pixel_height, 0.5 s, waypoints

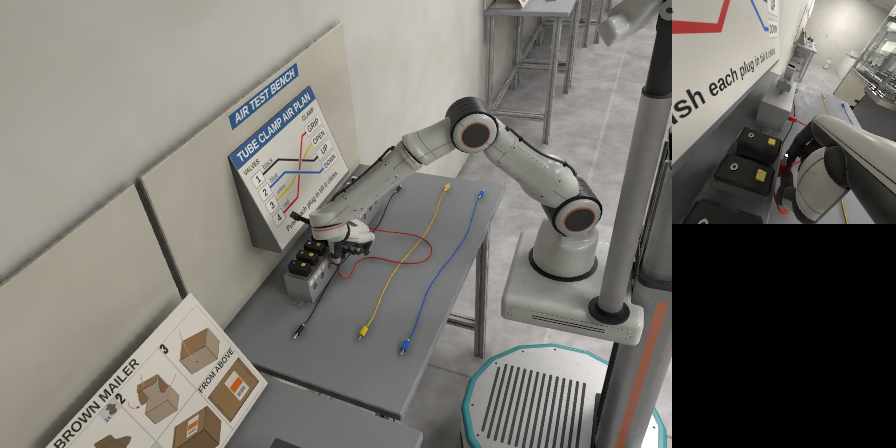R -124 1083 1271, -21 97 11, 57 3 82, 0, tips 20 59 153, 27 73 155, 9 64 89, -14 61 80, -32 59 72. Base. Camera 1122, -8 60 80, 99 13 0

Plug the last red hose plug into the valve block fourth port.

R339257040501494502500t507517491i503483490m500500500r500500500l500500500 B500500500
